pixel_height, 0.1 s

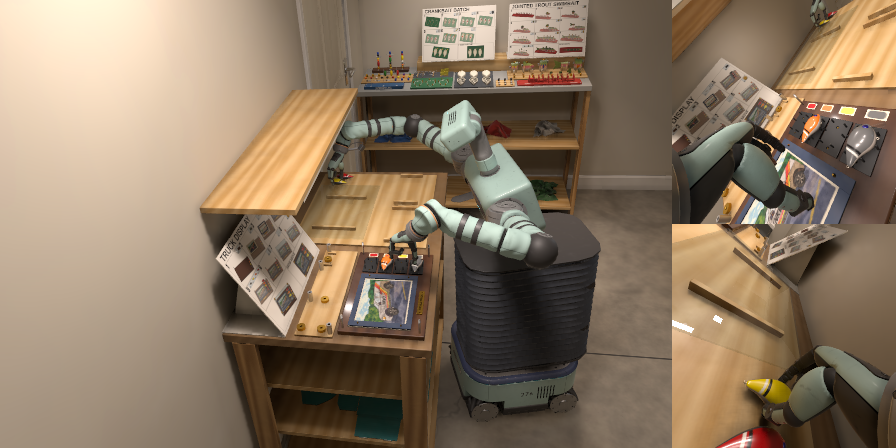R -102 1059 2040, 0 100 0, -68 0 -73, 19, tips 13 16 105, 13 59 105, 6 37 62. L 100 975 1349, 0 100 0, 85 0 -52, 41, tips 13 -2 104, 12 -76 105, 5 -37 62. Base. Camera 1085, -5 53 85, 100 10 0

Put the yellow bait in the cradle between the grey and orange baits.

R336180026500500500484t500509499i501493499m500500497 L402258110500500500501t500501500i500500500m500500500 B500500500
